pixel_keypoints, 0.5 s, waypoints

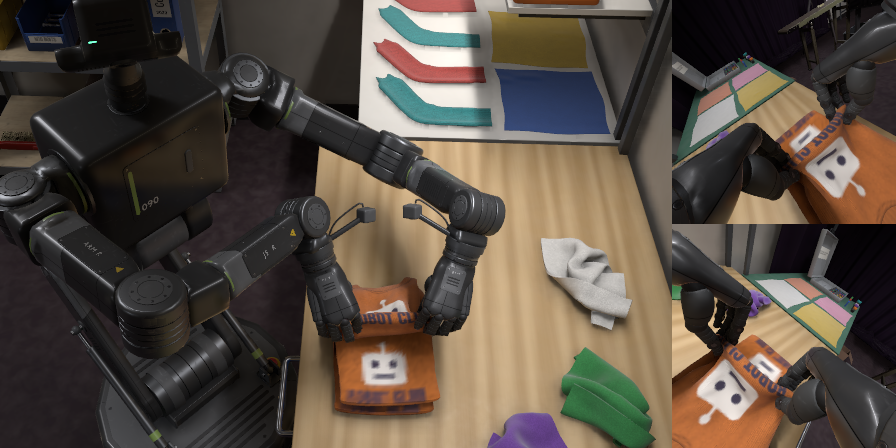R 29 178 1335, 20 61 77, 29 71 -64, 3, tips 10 35 124, 21 51 126, 4 54 128, -13 49 123, -28 49 109. L 151 172 1339, -21 62 76, 24 -72 65, 0, tips 22 -34 124, 21 -51 126, 4 -47 126, -13 -47 122, -27 -49 109. Base. Camera 2009, 0 -68 -74

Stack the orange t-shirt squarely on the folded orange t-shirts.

R503634496515681495518693498t511546474i497473485m502480489r501497499l500500500 L608625497588671499585689496t500455474i497528485m501512492r500500500l500500500 B500500500
